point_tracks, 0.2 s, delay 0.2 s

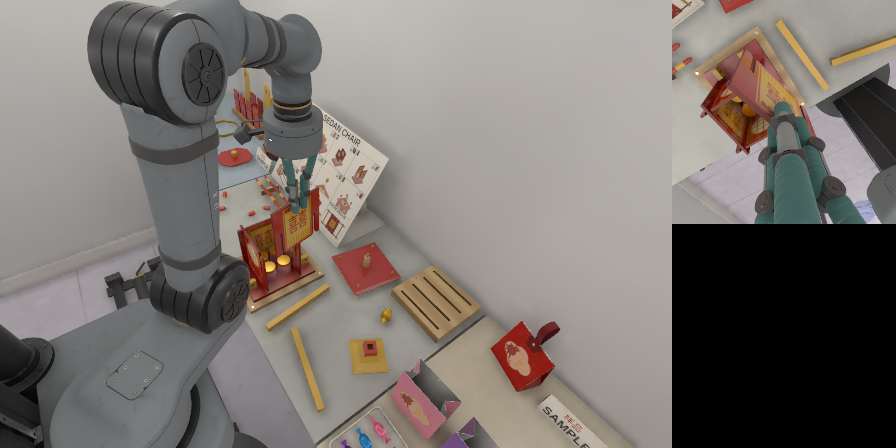R -80 -42 704, -4 72 70, 71 51 -48, 10. Base. Camera 1505, 5 -72 -70
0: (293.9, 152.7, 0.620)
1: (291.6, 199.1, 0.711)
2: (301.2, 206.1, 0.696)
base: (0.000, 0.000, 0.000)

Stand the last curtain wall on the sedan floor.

0: (270.2, 152.1, 0.626)
1: (272.1, 198.2, 0.717)
2: (278.2, 205.4, 0.702)
